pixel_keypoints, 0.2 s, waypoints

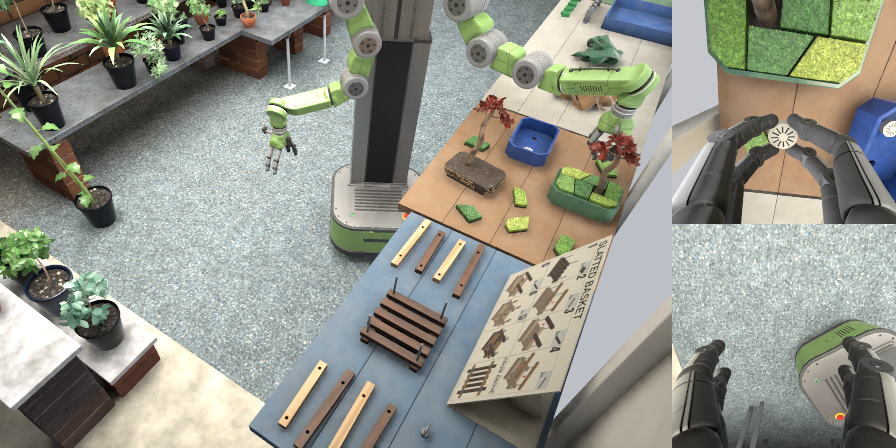R -229 -269 2024, -3 68 73, 53 -61 59, 126, tips 18 -74 147, 18 74 147, -18 74 147, -18 -74 147. L 824 -219 1496, -2 68 73, -90 -33 28, 9, tips 19 11 146, 18 -14 146, -18 -13 146, -18 11 146. Base. Camera 1854, 2 -68 -73

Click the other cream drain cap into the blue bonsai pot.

R444370500435418500455390500t500500500i500500500m500500500r500500500 L785338487764385487771388489t499495498i500507498m500509497r500492497 B500500500
